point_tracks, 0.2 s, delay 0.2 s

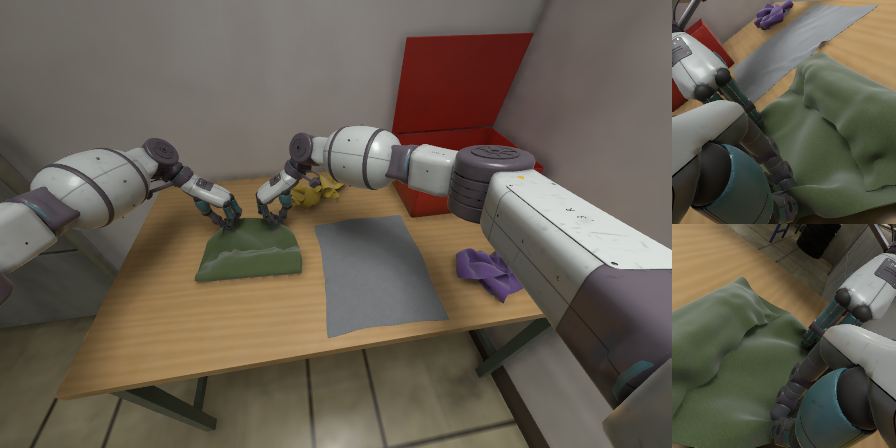R -187 -16 833, -2 70 71, -98 13 -16, 0, tips 21 52 151, 30 68 154, 6 65 153. L -349 -1 818, 3 71 71, -100 3 1, 0, tips 22 -51 151, 31 -68 154, 5 -67 153. Base. Head -12 45. Camera 1421, 0 -71 -71
0: (271.2, 188.3, 0.748)
1: (280.1, 217.6, 0.835)
2: (273.8, 218.4, 0.832)
3: (0.021, 0.052, 0.151)
4: (0.030, 0.068, 0.154)
5: (0.006, 0.065, 0.153)
10: (210.5, 192.7, 0.733)
11: (221.3, 222.7, 0.818)
12: (227.6, 222.5, 0.817)
13: (0.022, -0.051, 0.151)
14: (0.031, -0.068, 0.154)
15: (0.005, -0.067, 0.153)
base: (0.000, 0.000, 0.000)
head: (-0.211, 0.786)

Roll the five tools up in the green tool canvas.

0: (269.9, 186.4, 0.723)
1: (279.8, 215.5, 0.814)
2: (273.3, 216.4, 0.811)
3: (0.024, 0.075, 0.141)
4: (0.029, 0.049, 0.146)
5: (0.006, 0.059, 0.150)
10: (207.6, 191.0, 0.709)
11: (218.3, 220.7, 0.798)
12: (224.8, 220.7, 0.798)
13: (0.025, -0.074, 0.141)
14: (0.029, -0.051, 0.147)
15: (0.006, -0.060, 0.150)
